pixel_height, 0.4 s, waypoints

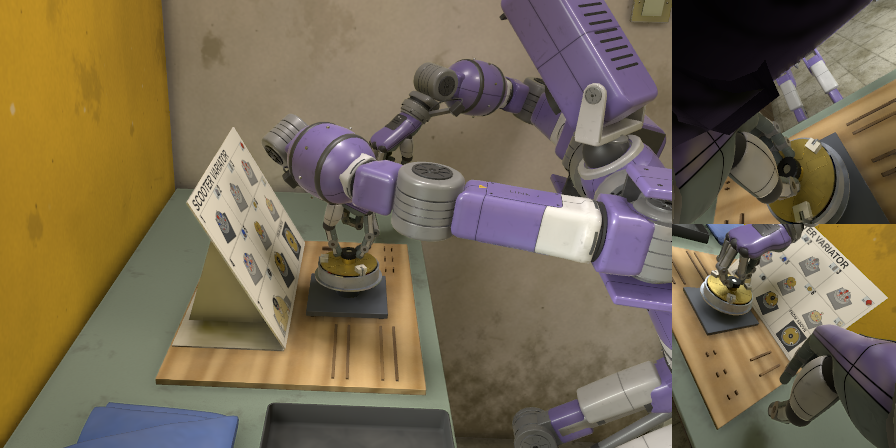R 123 508 1380, -1 100 0, -88 -1 -48, 14, tips 15 26 125, 15 67 125, 6 43 75, -10 40 66. L 37 545 1133, 1 100 1, -100 1 -8, 22, tips 15 -26 124, 24 -63 126, 6 -64 125, -10 -43 56. Base. Camera 657, 1 40 92, 100 -2 0

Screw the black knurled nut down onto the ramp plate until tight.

R389180149500500500500t500500500i500500501m500500499r500500500 L349248111500546502485t503481494i498512496m499508497r500499500 B500500500
